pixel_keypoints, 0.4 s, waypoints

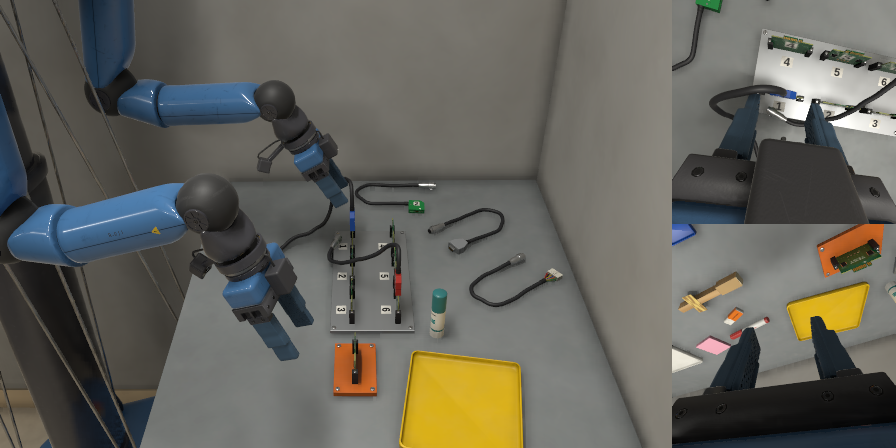R -57 150 944, 44 78 44, 28 -59 76, 54. L 6 -64 1354, 52 70 49, -1 58 -81, 49. Base. Camera 873, -2 -82 -58

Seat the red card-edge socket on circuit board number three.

R457509559481630570492577566 L470338499507421496498399502 B500500500
